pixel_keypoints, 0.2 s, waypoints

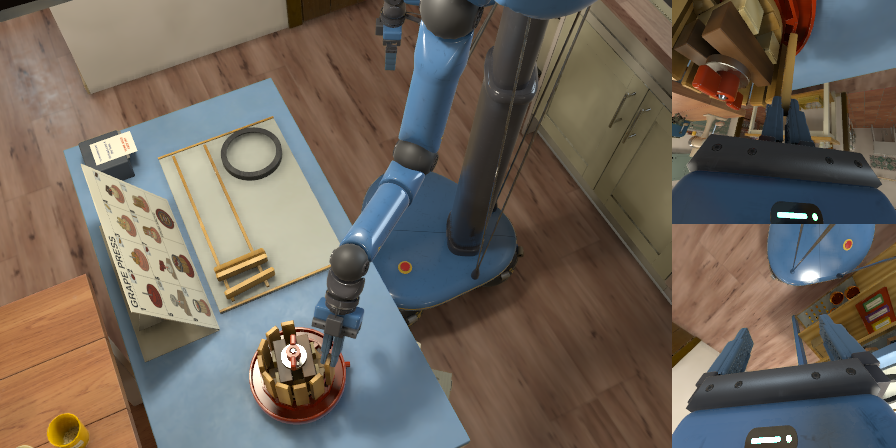R 157 -491 1966, 2 51 86, -7 86 -51, 94. L -13 281 1444, -18 92 36, 95 25 -17, 10. Base. Camera 2355, -2 -51 -86

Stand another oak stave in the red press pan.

R556196500 L500625508494700508485696507 B500500500
